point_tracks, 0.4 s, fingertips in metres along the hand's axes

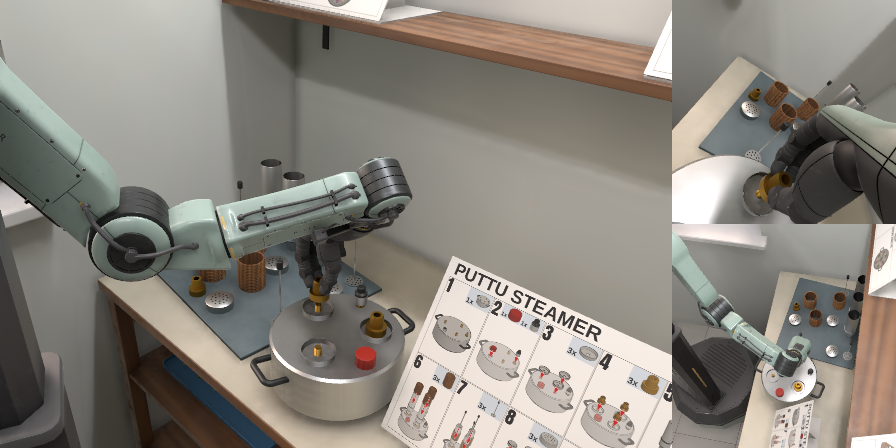R -28 101 1016, -4 87 49, -55 -43 71, 13, tips 20 40 148, 30 72 149, 9 73 150, -13 52 68. Base. Camera 752, 3 -87 -49
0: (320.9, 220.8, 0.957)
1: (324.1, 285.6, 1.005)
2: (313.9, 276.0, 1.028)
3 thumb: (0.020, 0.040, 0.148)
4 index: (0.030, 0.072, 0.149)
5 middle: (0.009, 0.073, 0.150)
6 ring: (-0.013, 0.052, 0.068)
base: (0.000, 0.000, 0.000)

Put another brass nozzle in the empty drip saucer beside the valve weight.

0: (319.5, 222.8, 0.957)
1: (321.1, 285.4, 1.010)
2: (315.0, 279.7, 1.024)
3 thumb: (0.023, 0.069, 0.136)
4 index: (0.028, 0.057, 0.144)
5 middle: (0.007, 0.056, 0.142)
